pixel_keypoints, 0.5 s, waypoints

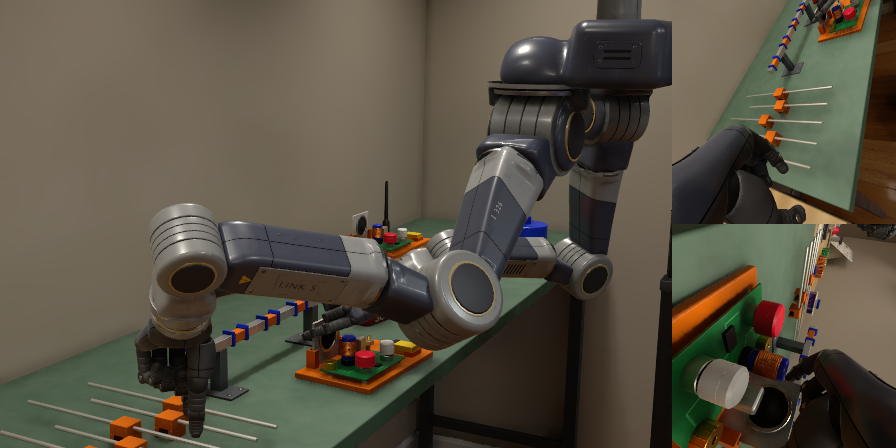R -16 170 1557, -72 41 56, -54 16 -82, 59, tips 15 -4 124, 15 96 125, 6 45 63, -10 43 56, -22 42 51. L -157 207 1021, 0 98 19, 28 18 -94, 23, tips 16 -20 125, 16 -74 126, 6 -43 74, -10 -41 66, -21 -39 59. Base. Camera 533, 1 -98 -19

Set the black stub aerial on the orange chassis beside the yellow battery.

R543605499504636501475655497t500495500i500506500m500498511r500498508l500498507 L354623500360794497353770502t500500500i500500500m500500500r500500499l500500500 B500500500
